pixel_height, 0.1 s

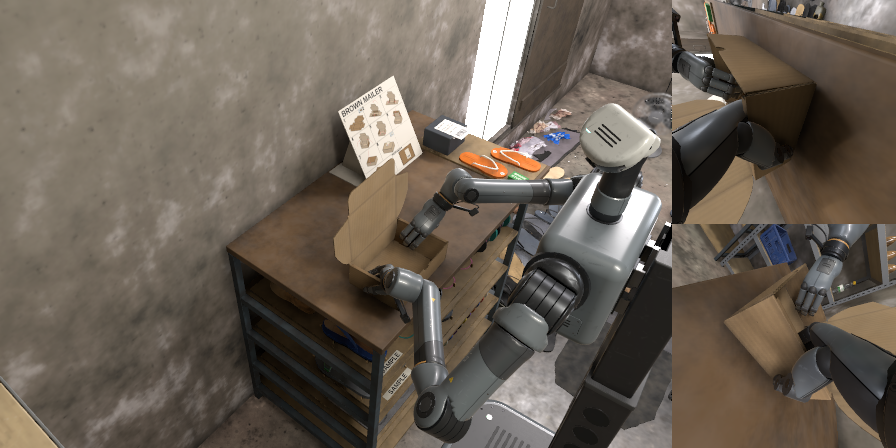R 233 1225 1249, -36 91 21, -60 -5 -80, 21, tips 18 33 122, 26 72 125, 6 70 125, -14 67 121. L 87 1223 1057, -71 64 29, -56 -26 -79, 4, tips 17 -42 122, 25 -64 124, 6 -62 124, -14 -59 120. Base. Camera 1249, 0 68 73, 100 0 0

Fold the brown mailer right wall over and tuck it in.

R413237025500501500483t501513496i499487497m500490497r500497499 L367290016501499505496t503475488i499513496m500506497r500501500 B500500500
